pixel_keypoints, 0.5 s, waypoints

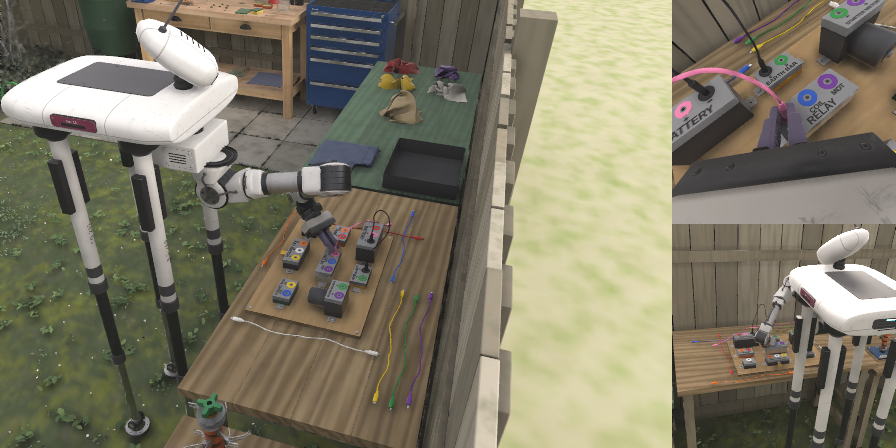R -8 81 1819, 55 82 -14, -72 38 -58, 11. Base. Camera 1984, 4 -82 -57

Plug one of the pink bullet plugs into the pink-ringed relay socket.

R478490498499532498494536502 B499500500
